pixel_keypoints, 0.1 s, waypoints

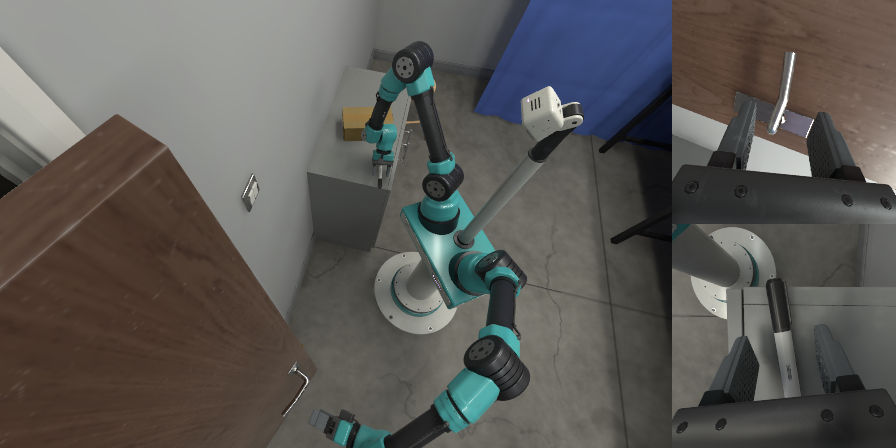R 214 -245 1565, -5 83 55, -100 -8 2, 54. L -50 549 929, -89 -22 41, -26 -49 -83, 50. Camera 1320, 1 -45 -89

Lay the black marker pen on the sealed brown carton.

R547389509550426508536424508 L520818500478787501485787501
